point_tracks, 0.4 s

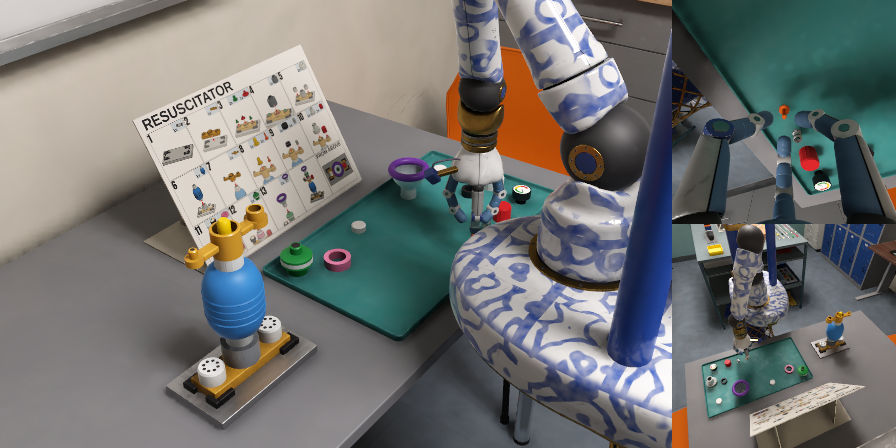R 245 -8 1407, 4 83 56, 9 -56 82, 29, tips 0 -23 146, 19 12 146, -19 11 147. Base. Camera 833, -3 -83 -55
0: (476.8, 159.1, 1.340)
1: (473.8, 226.0, 1.386)
2: (472.3, 210.7, 1.427)
3: (0.000, -0.023, 0.146)
4: (0.019, 0.012, 0.146)
5: (-0.019, 0.011, 0.147)
base: (0.000, 0.000, 0.000)

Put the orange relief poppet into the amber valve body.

0: (476.9, 161.1, 1.342)
1: (473.7, 227.8, 1.388)
2: (472.2, 212.3, 1.429)
4: (0.020, 0.012, 0.146)
